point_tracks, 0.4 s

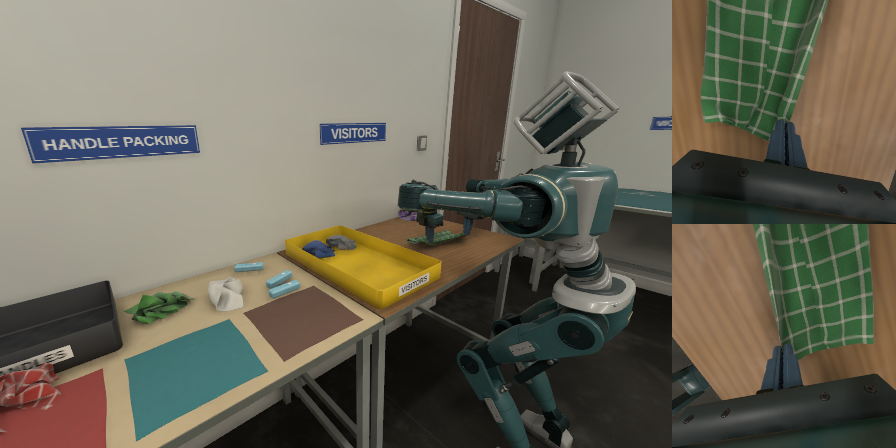R 592 37 1370, -8 96 25, -42 -26 87, 2. L 403 67 1297, 13 93 34, 44 25 -86, 2. Base. Camera 1287, -2 -95 -30
0: (470.6, 205.3, 1.340)
1: (467.5, 232.0, 1.360)
2: (463.7, 230.6, 1.380)
10: (428.3, 212.2, 1.256)
11: (430.7, 239.3, 1.288)
12: (427.1, 237.8, 1.307)
base: (0.000, 0.000, 0.000)

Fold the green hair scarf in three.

0: (463.1, 198.7, 1.372)
1: (463.7, 225.2, 1.375)
2: (459.4, 224.6, 1.398)
10: (421.9, 205.7, 1.285)
11: (426.7, 232.9, 1.304)
12: (423.5, 232.1, 1.321)
